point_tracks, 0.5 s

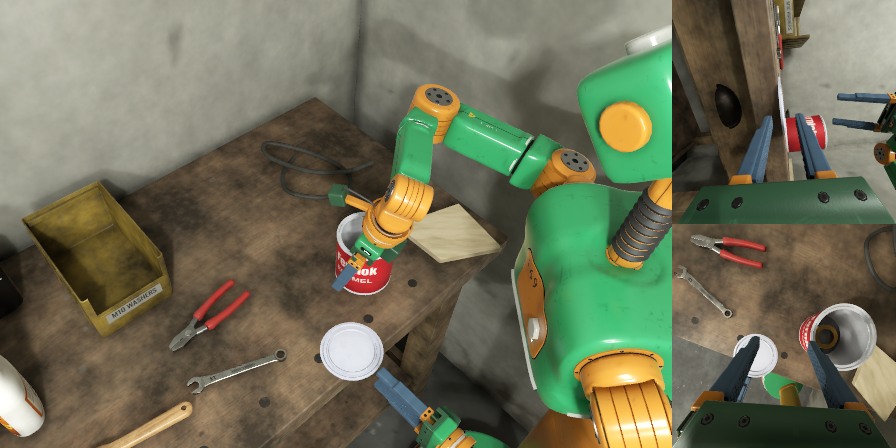R 25 71 934, -31 46 83, 51 -65 56, 68. L 80 267 956, -68 -58 45, 4 -64 -77, 32. Camera 905, 3 -64 -76
0: (376.7, 233.6, 0.834)
1: (336.3, 284.9, 0.910)
2: (362.7, 248.1, 0.958)
10: (436.2, 432.9, 0.903)
11: (384.0, 373.5, 0.936)
12: (380.7, 386.5, 0.976)

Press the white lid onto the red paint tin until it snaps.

0: (411.7, 168.4, 0.846)
1: (377.5, 233.7, 0.911)
2: (386.7, 194.8, 0.966)
10: (424.9, 421.5, 0.915)
11: (373.7, 363.4, 0.949)
12: (371.0, 376.8, 0.989)
